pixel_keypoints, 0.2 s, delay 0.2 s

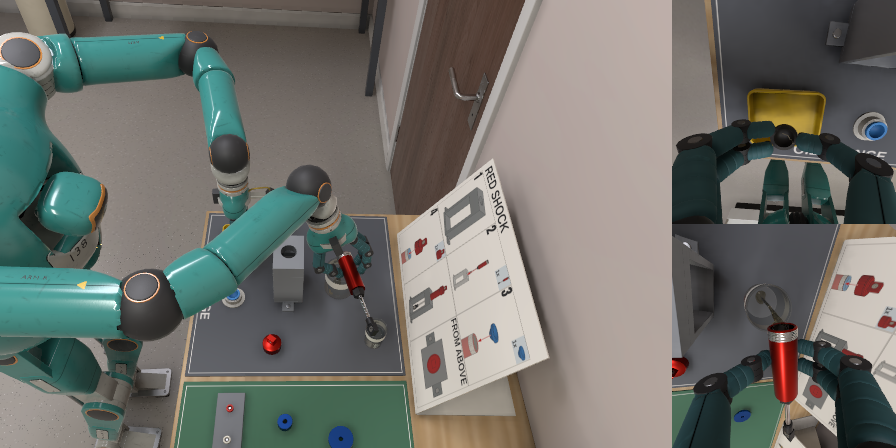R 24 85 1003, 29 61 74, 92 -40 -3, 23, tips 0 -20 145, 12 20 146, -12 20 146. L -212 16 1134, -8 61 79, 8 79 -61, 20, tips 0 20 129, 12 -17 131, -12 -18 131. Base. Camera 972, 7 -62 -78

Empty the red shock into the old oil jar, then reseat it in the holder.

R487487524504562501517550504t500523490i500478491m500479492 L398455500402516504403502496t500497499i500502499m500502499 B500500500
